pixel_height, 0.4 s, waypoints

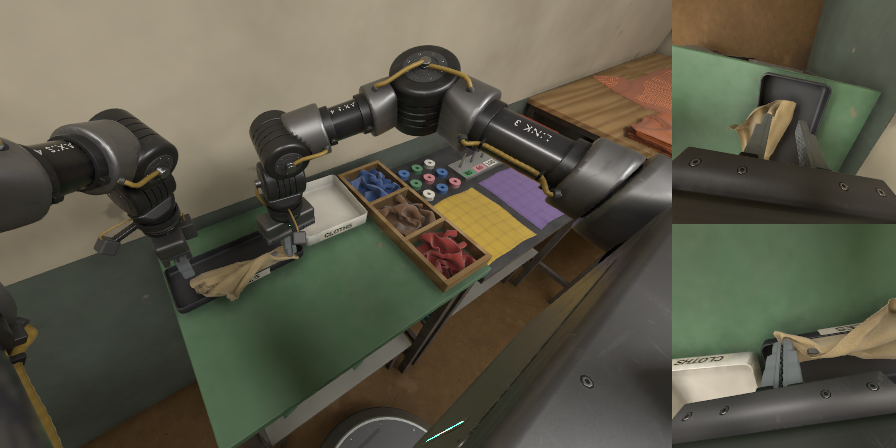R -80 553 425, 1 100 1, -80 1 -60, 2. L -282 519 351, 0 100 0, -53 0 85, 33. Base. Camera 615, 3 74 67, 100 -5 0

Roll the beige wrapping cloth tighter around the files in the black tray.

R289248062500500500502 L184263097501506501500
